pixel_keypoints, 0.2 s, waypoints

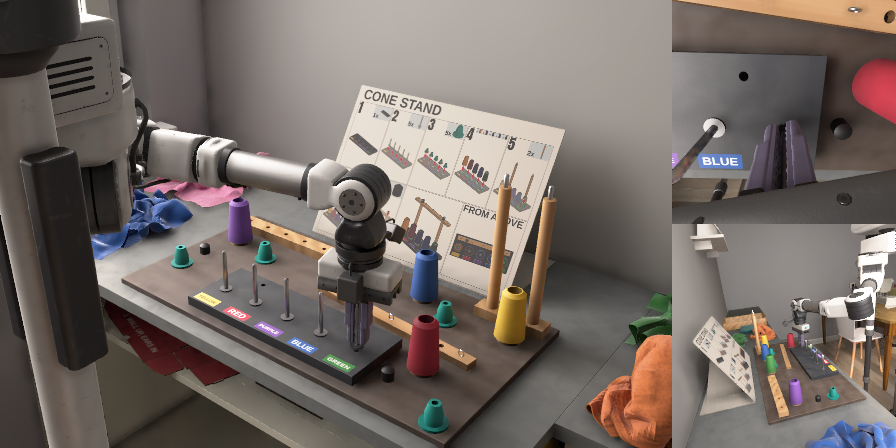R 33 160 1131, -1 90 43, 91 19 -37, 7. Base. Camera 687, 1 -90 -43

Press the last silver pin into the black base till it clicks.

R523562504515667503527673505 B500500500
